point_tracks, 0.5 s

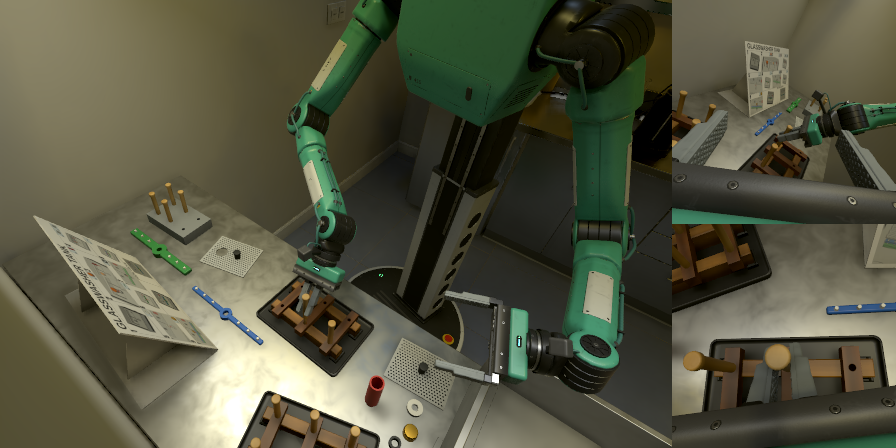R -75 202 861, -36 92 11, -87 -38 32, 12. L 188 179 610, -95 -17 25, 28 -83 49, 110. Base. Camera 848, 7 -73 -68
0: (321.8, 261.6, 0.847)
1: (309.5, 310.5, 0.855)
2: (298.1, 304.4, 0.866)
10: (522.5, 346.6, 0.581)
11: (450.5, 293.0, 0.642)
12: (440.8, 367.5, 0.579)
base: (0.000, 0.000, 0.000)

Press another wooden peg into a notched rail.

0: (321.9, 264.2, 0.854)
1: (307.5, 311.5, 0.864)
2: (300.5, 307.7, 0.871)
10: (522.4, 346.5, 0.581)
11: (450.4, 293.0, 0.642)
12: (440.7, 367.5, 0.579)
